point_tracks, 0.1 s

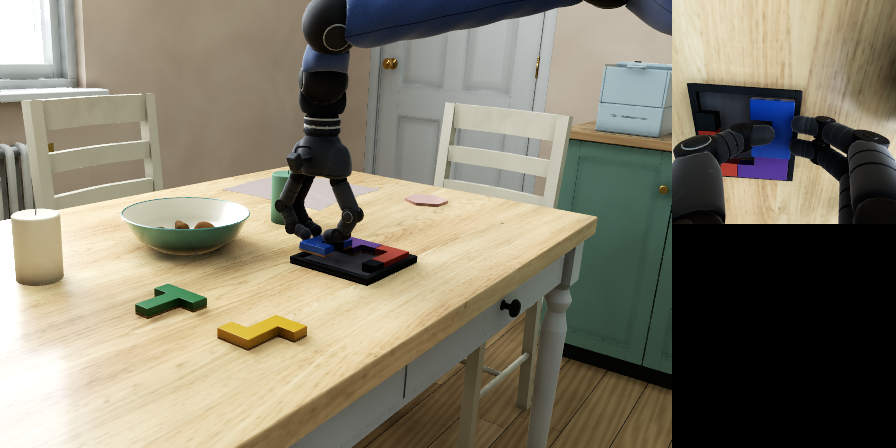R -29 25 1146, -4 97 25, -81 -18 56, 18, tips 0 -23 160, 15 18 160, -15 18 160. Base. Camera 371, 5 -96 -27
0: (319.8, 167.7, 1.115)
1: (326.6, 239.8, 1.135)
2: (308.8, 235.5, 1.157)
3: (0.000, -0.023, 0.160)
4: (0.015, 0.018, 0.160)
5: (-0.015, 0.018, 0.160)
base: (0.000, 0.000, 0.000)

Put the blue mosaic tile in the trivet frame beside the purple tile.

0: (319.9, 170.9, 1.117)
1: (323.2, 241.9, 1.141)
2: (312.3, 239.3, 1.154)
3: (0.000, -0.012, 0.153)
4: (0.015, 0.009, 0.156)
5: (-0.015, 0.010, 0.157)
